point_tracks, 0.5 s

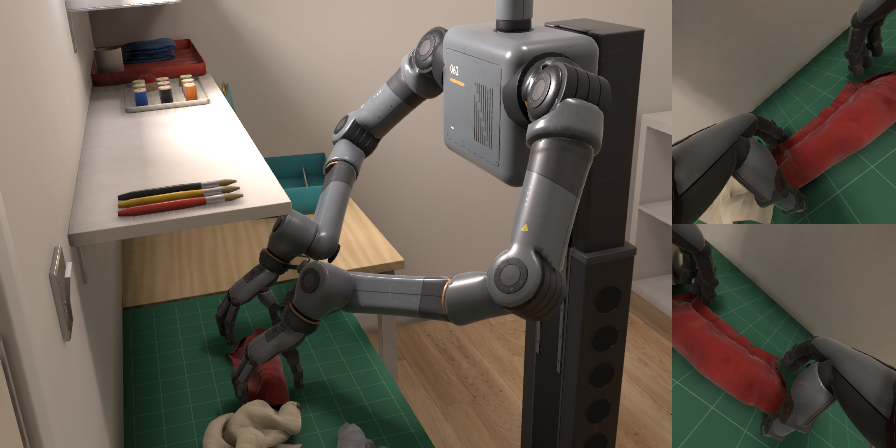R -167 214 1521, 6 92 40, -95 17 -25, 80, tips 17 -1 124, 28 95 125, 6 97 125, -17 97 121. L -114 288 1346, 6 92 39, 98 -14 16, 81, tips 17 1 124, 28 -97 125, 6 -96 124, -17 -96 121. Base. Camera 1581, -6 -92 -38
0: (245.8, 276.4, 1.474)
1: (276.3, 324.2, 1.534)
2: (227.7, 334.4, 1.509)
3: (0.017, -0.001, 0.124)
4: (0.028, 0.095, 0.125)
5: (0.006, 0.097, 0.125)
6: (-0.017, 0.097, 0.121)
10: (264.4, 326.3, 1.299)
11: (298.9, 379.9, 1.354)
12: (242.9, 389.6, 1.337)
13: (0.017, 0.001, 0.124)
14: (0.028, -0.097, 0.125)
15: (0.006, -0.096, 0.124)
16: (-0.017, -0.096, 0.121)
base: (0.000, 0.000, 0.000)

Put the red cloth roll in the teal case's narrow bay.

0: (246.9, 285.1, 1.482)
1: (277.6, 332.2, 1.542)
2: (228.3, 342.7, 1.516)
3: (0.017, -0.002, 0.124)
4: (0.028, 0.096, 0.125)
5: (0.006, 0.096, 0.125)
6: (-0.017, 0.096, 0.121)
10: (265.3, 334.4, 1.306)
11: (299.7, 387.3, 1.361)
12: (243.6, 397.0, 1.344)
13: (0.017, 0.002, 0.124)
14: (0.028, -0.096, 0.125)
15: (0.006, -0.096, 0.125)
